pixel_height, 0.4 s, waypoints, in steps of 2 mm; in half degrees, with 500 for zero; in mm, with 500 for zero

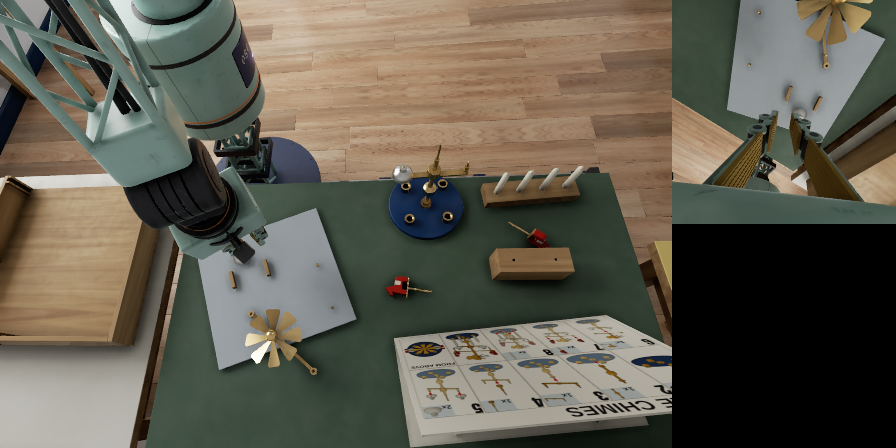R -243 682 281, -8 98 19, -87 3 -50, 25. Camera 1602, -9 91 41, 100 10 0

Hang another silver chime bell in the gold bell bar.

R233251442500500502501
